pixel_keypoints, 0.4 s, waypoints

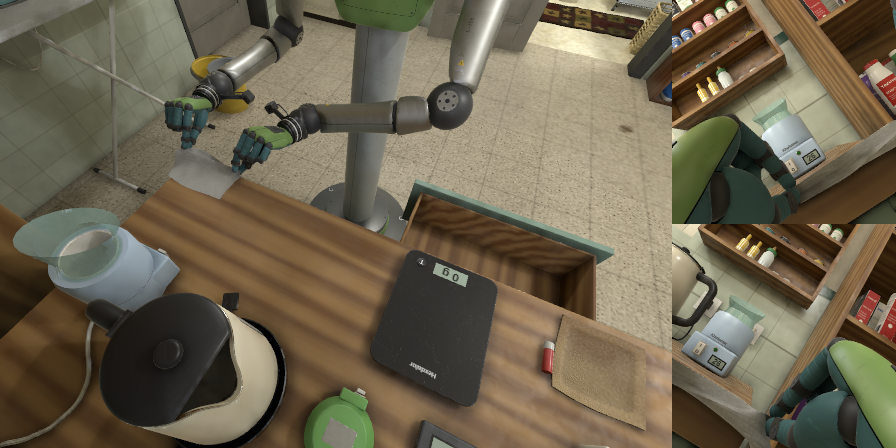R -354 -187 716, -19 98 -4, -12 -7 -99, 0, tips 15 36 125, 17 50 125, 6 45 63, -10 43 56, -22 42 50. L -219 -125 689, -56 83 6, 29 13 95, 0, tips 16 -41 123, 16 -55 125, 7 -45 63, -10 -43 56, -22 -42 51. Camera 1388, 2 -55 -83

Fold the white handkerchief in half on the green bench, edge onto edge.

R365309524356383516351378516t501501498i500505500m500500505r500499504l500499503 L435352523408418515404414516t500494498i501508497m500500500r500501500l500500500
